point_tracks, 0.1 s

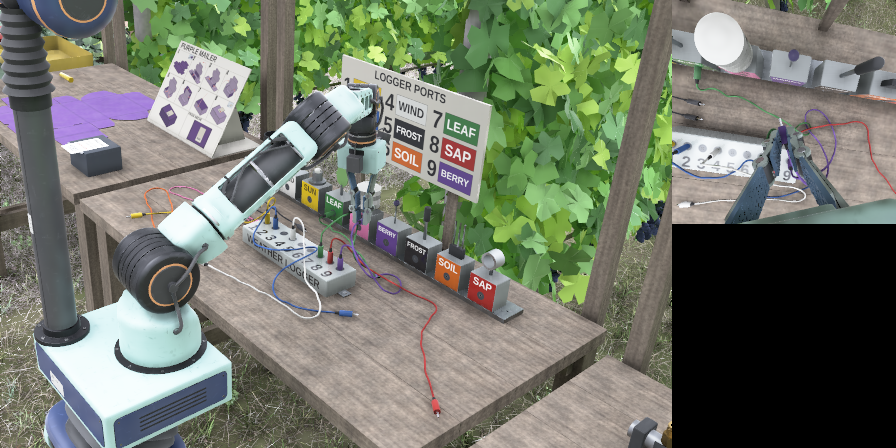R 59 -22 1763, 1 88 48, 91 19 -37, 11. Base. Camera 922, 5 -89 -45
0: (360.8, 166.3, 1.705)
1: (354.5, 212.4, 1.769)
2: (367.0, 214.8, 1.757)
base: (0.000, 0.000, 0.000)

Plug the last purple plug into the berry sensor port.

0: (358.1, 183.0, 1.733)
1: (360.8, 224.1, 1.809)
2: (367.5, 226.5, 1.797)
